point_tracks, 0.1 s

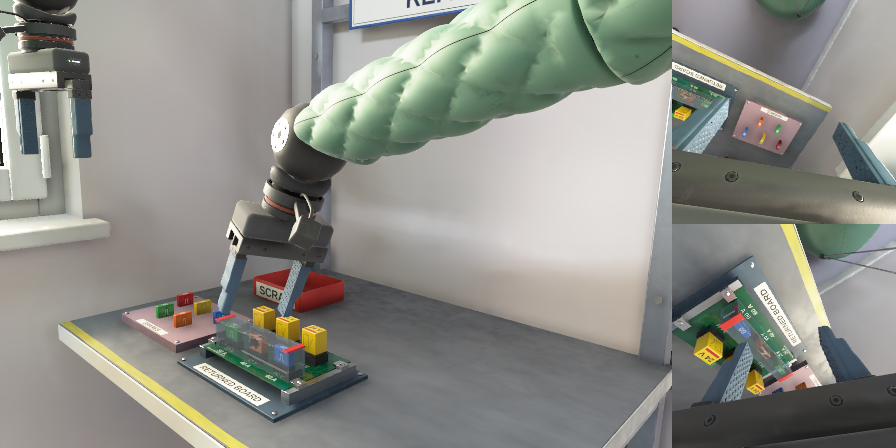R -96 97 659, -33 90 28, -83 -14 -54, 70. L -373 -102 715, -2 98 18, -85 -11 52, 110. Camera 342, 1 -98 -18
0: (286.5, 213.3, 0.625)
1: (288.5, 304.3, 0.683)
2: (221.5, 300.2, 0.634)
10: (46.5, 51.8, 0.694)
11: (26.5, 144.5, 0.748)
12: (83.2, 147.7, 0.681)

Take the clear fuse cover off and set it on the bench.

0: (278.9, 211.6, 0.640)
1: (283.9, 301.8, 0.696)
2: (218.8, 300.4, 0.644)
